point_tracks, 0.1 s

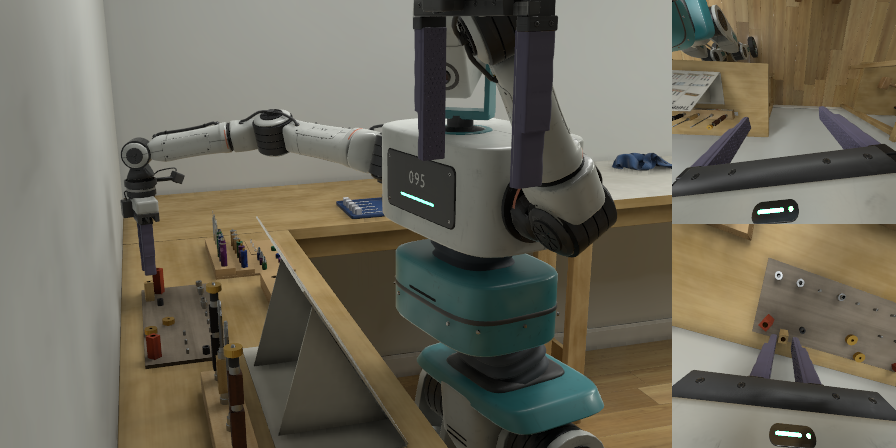R -419 97 1747, 3 96 27, 39 23 -89, 28. L 119 -57 669, 2 96 26, 42 23 -88, 128. Base. Camera 635, -2 -96 -27
0: (142.7, 214.4, 1.716)
1: (145.8, 263.3, 1.769)
2: (149.7, 269.3, 1.726)
10: (477.2, 12.0, 0.638)
11: (529.1, 171.9, 0.604)
12: (427.9, 144.8, 0.734)
base: (0.000, 0.000, 0.000)

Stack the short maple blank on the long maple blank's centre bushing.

0: (141.9, 216.0, 1.716)
1: (144.8, 264.7, 1.769)
2: (148.6, 270.8, 1.727)
10: (477.3, 12.1, 0.637)
11: (529.3, 172.0, 0.604)
12: (428.1, 144.9, 0.734)
